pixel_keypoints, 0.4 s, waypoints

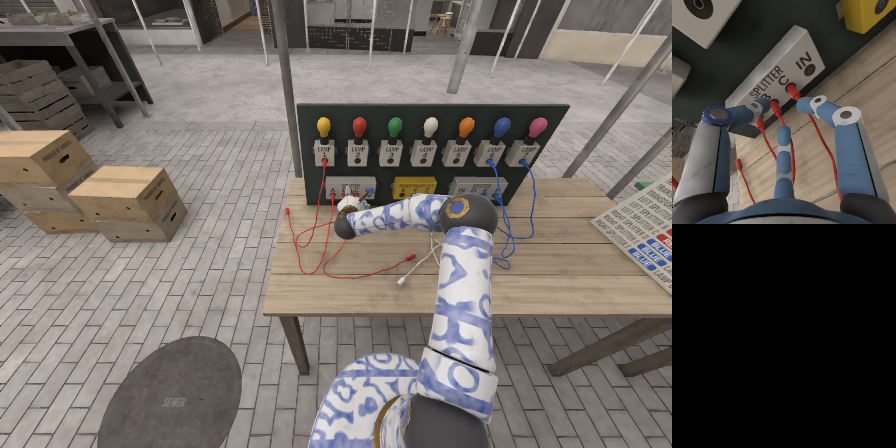R 64 -90 951, 13 -39 91, 30 89 34, 36, tips 0 -26 147, 23 12 147, -22 13 146. Base. Head 0 46. Camera 775, 0 -70 -72

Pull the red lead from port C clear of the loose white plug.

R539485505545475516546493497t500501499i500500500m500500500 B500500500 E499500
